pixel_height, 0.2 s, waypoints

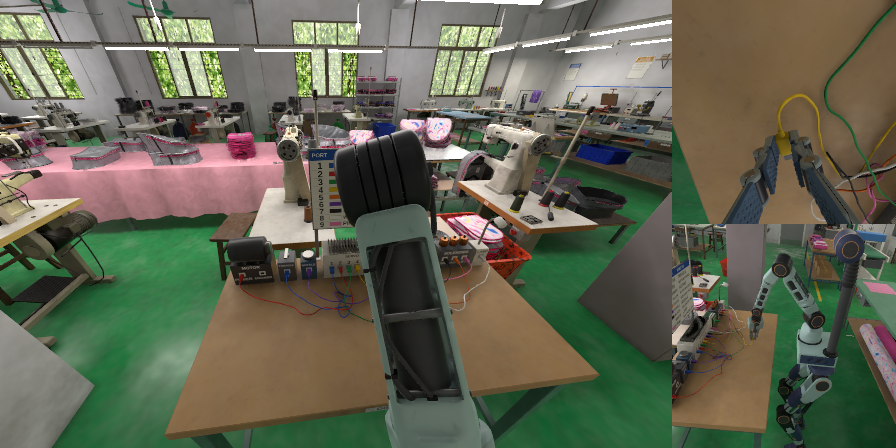R 243 663 415, 31 94 15, -43 0 90, 17. Base. Head -6 32. Camera 722, 0 53 85, 100 0 0

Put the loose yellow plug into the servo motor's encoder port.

R395329059500490501483 B500500500 E500499
